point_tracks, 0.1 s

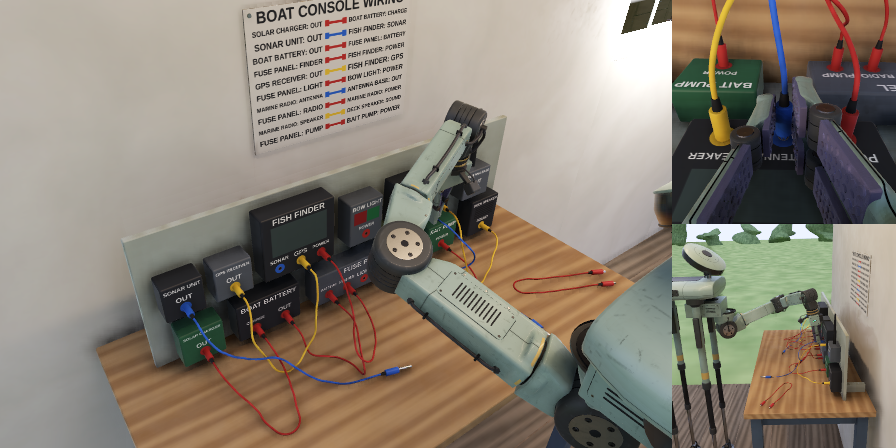R 228 -29 1225, -12 72 68, -81 32 -49, 11. Base. Camera 853, 1 -83 -56
0: (446.9, 169.9, 1.143)
1: (437.8, 208.5, 1.233)
2: (428.1, 212.7, 1.217)
base: (0.000, 0.000, 0.000)

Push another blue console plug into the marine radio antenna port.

0: (443.3, 168.6, 1.151)
1: (432.4, 207.3, 1.239)
2: (426.2, 210.0, 1.229)
